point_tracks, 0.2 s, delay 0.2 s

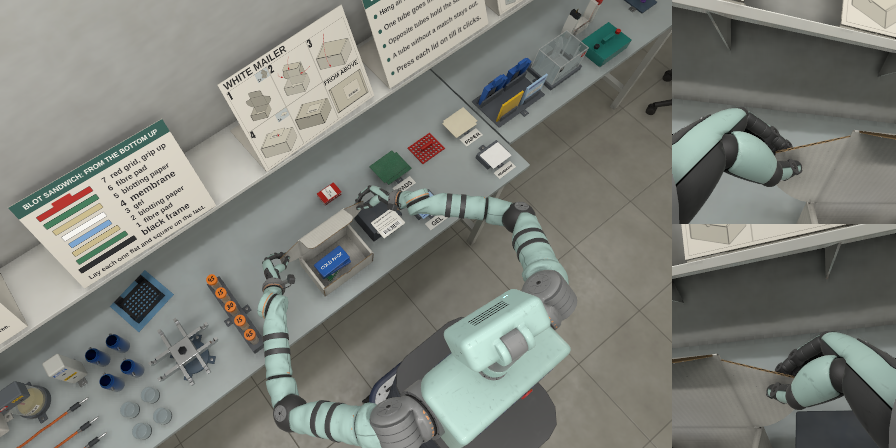R 71 -59 1720, -74 51 43, -37 -85 38, 0, tips 13 33 104, 18 44 104, 3 45 106. L -155 101 1661, 52 -38 77, 80 54 -27, 0, tips 13 -33 104, 17 -44 105, 4 -46 106. Base. Camera 2524, -4 -40 -92
0: (387.4, 183.6, 1.669)
1: (358.7, 207.0, 1.716)
2: (356.3, 201.7, 1.724)
3: (0.013, 0.033, 0.104)
4: (0.018, 0.044, 0.104)
5: (0.003, 0.045, 0.106)
10: (259.3, 273.7, 1.569)
11: (286.5, 257.9, 1.659)
12: (281.4, 254.3, 1.664)
13: (0.013, -0.033, 0.104)
14: (0.017, -0.044, 0.105)
15: (0.004, -0.046, 0.106)
base: (0.000, 0.000, 0.000)

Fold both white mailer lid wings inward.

0: (391.4, 194.6, 1.657)
1: (359.8, 211.5, 1.714)
2: (358.8, 205.8, 1.722)
3: (0.013, 0.044, 0.100)
4: (0.018, 0.040, 0.102)
5: (0.003, 0.041, 0.104)
10: (270.1, 280.7, 1.563)
11: (290.8, 260.3, 1.658)
12: (284.9, 258.0, 1.662)
13: (0.014, -0.043, 0.101)
14: (0.017, -0.039, 0.102)
15: (0.004, -0.042, 0.104)
